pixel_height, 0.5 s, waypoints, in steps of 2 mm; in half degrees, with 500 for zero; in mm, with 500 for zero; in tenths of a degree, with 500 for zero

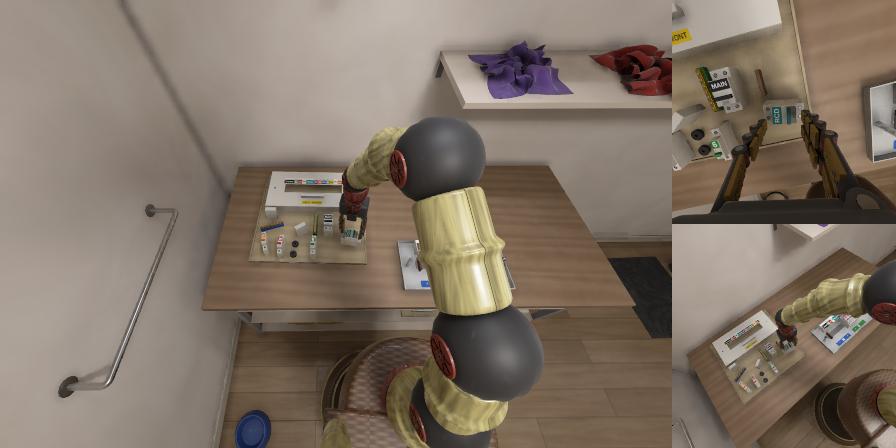R 61 825 506, 0 100 0, 98 0 -21, 56. Base. Camera 1759, 0 84 54, 100 0 0

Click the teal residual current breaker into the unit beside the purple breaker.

R351233450500499500500 B500500500
